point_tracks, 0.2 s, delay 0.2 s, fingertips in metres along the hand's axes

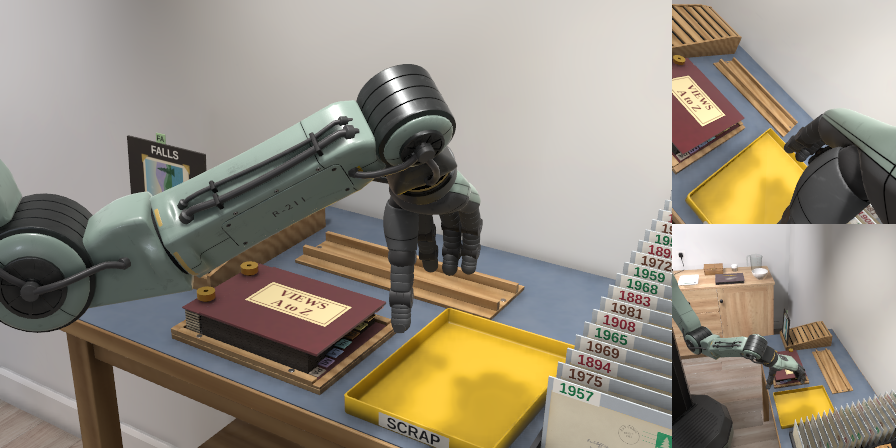R 90 67 1048, 2 91 41, 36 -39 85, 115, tips 19 -13 148, 27 125 149, 5 126 150, -16 126 145. Base. Camera 666, -2 -91 -41
0: (421.1, 181.0, 0.999)
1: (400.3, 315.3, 0.991)
2: (436.4, 259.0, 1.105)
3 thumb: (0.019, -0.013, 0.148)
4 index: (0.027, 0.125, 0.149)
5 middle: (0.005, 0.126, 0.150)
6 ring: (-0.016, 0.126, 0.145)
base: (0.000, 0.000, 0.000)

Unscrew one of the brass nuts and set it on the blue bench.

0: (416.3, 177.7, 1.008)
1: (396.3, 310.9, 0.999)
2: (431.5, 255.4, 1.115)
base: (0.001, 0.000, -0.004)
